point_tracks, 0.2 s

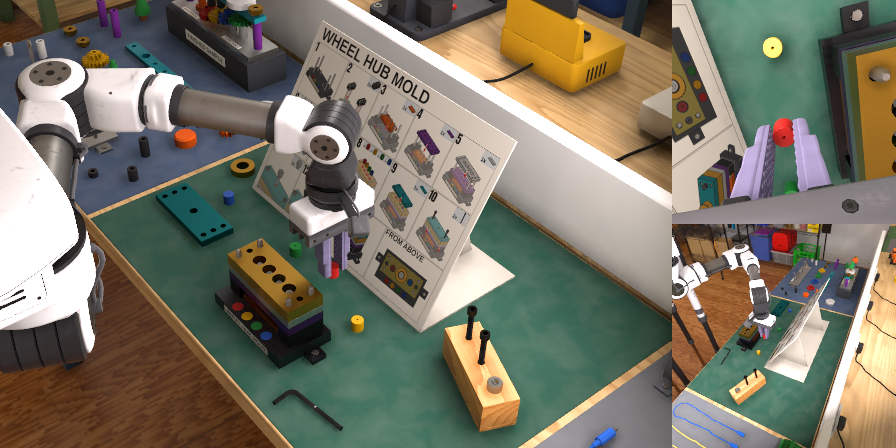R -5 56 1351, 0 77 64, -80 39 -46, 17. Base. Camera 1861, 0 -77 -64
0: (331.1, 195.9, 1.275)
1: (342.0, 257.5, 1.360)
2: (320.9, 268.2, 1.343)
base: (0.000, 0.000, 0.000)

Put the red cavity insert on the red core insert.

0: (310.4, 170.8, 1.247)
1: (317.7, 237.8, 1.329)
2: (306.0, 243.5, 1.319)
